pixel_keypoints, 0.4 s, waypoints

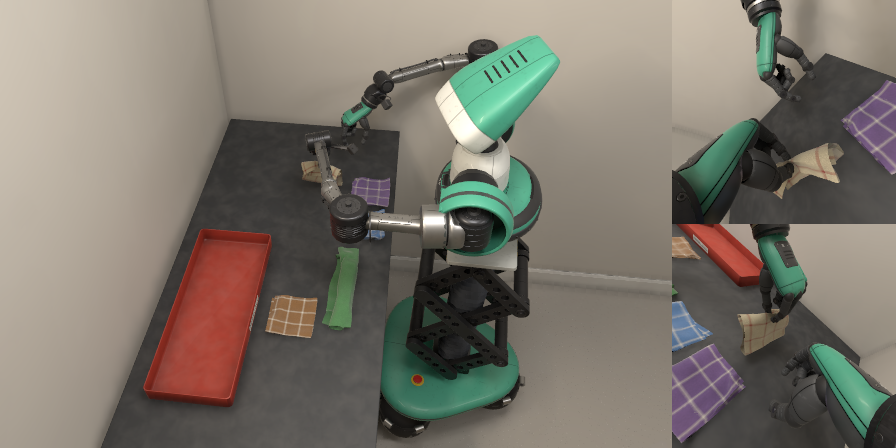R 63 -273 1955, 5 77 64, -97 18 -14, 25, tips 15 19 124, 16 75 125, 6 44 75, -10 40 66, -21 39 59. L -48 -196 1880, -14 61 78, -12 77 -62, 0, tips 15 -38 123, 17 -56 124, 7 -45 63, -10 -43 56, -22 -42 51. Base. Camera 2229, 0 -68 -74

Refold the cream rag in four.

R516329500525374500509379499t500500500i500500500m500500500r500500500l500500500 L487408515483445518484438517t501490496i502510496m500500500r500500500l500500500 B500500500
